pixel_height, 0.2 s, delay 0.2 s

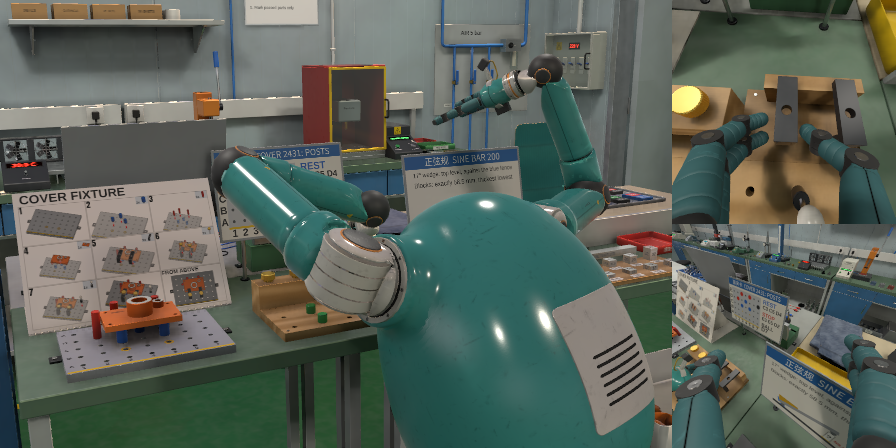R 264 144 1713, -77 42 49, 49 -11 86, 126, tips 0 -75 146, 12 74 147, -12 74 147. L 2 481 1557, -27 77 58, 91 0 42, 34, tips 0 26 145, 12 -25 147, -12 -25 147. Base. Camera 547, 0 23 97, 100 1 0

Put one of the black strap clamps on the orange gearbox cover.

R450113403 L339275066500500500488t500494500i500507500m500507500 B500500500
